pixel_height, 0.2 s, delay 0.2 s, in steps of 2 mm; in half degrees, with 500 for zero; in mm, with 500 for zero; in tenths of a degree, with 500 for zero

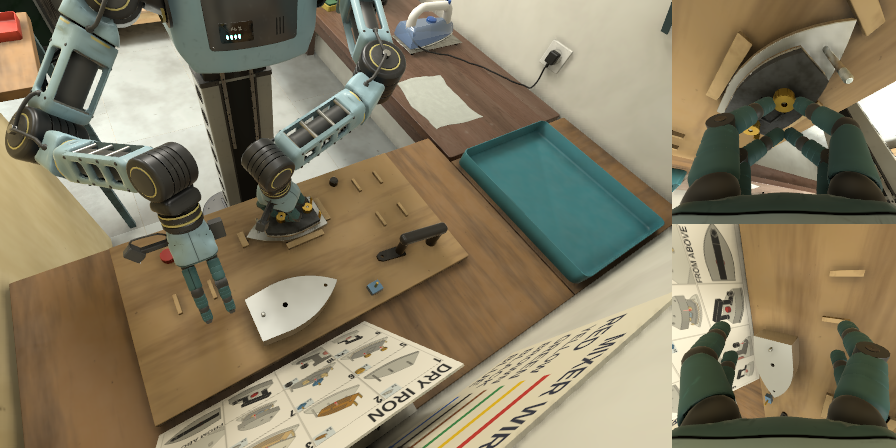R -151 573 224, 19 90 -39, -46 43 78, 112, tips 19 -64 131, 19 64 131, -19 64 131, -19 -64 131. L -40 636 448, 9 96 28, -95 0 31, 17, tips 19 17 131, 19 -17 131, -19 -6 127, -19 8 127. Base. Camera 1507, 11 83 54, 99 -13 0

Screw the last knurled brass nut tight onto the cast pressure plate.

R209286467500500500499t500500500i500500500m500500500r500500500 L287212435500625500485t500492497i500513495m500502499r500499499 B500500500
